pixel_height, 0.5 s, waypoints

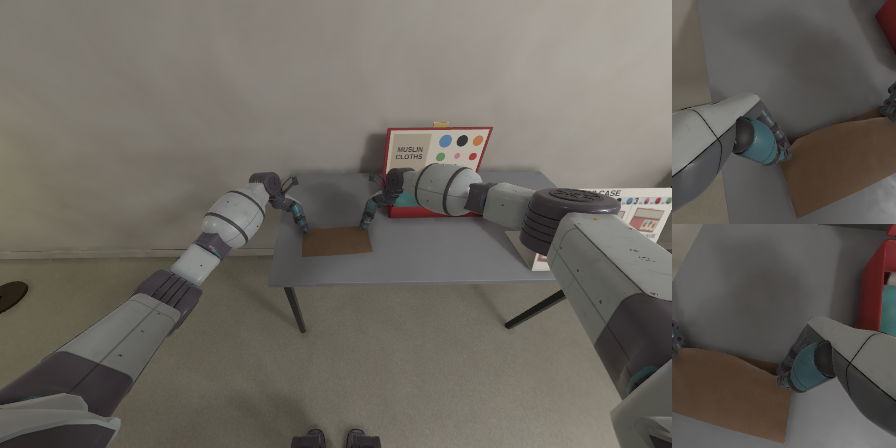R 116 703 631, -43 74 -52, 0 57 82, 0, tips 19 47 154, 26 62 154, 9 56 79. L -129 707 613, 45 73 -51, 1 -58 -82, 0, tips 20 -50 154, 25 -67 156, 9 -55 82. Base. Head 0 48. Camera 732, 0 74 67, 100 0 0

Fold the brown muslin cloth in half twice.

R363222040500500500514t503487499i497520500m500499513 L304226034500500500513t501516499i498485499m500501511 B500500500 E500500
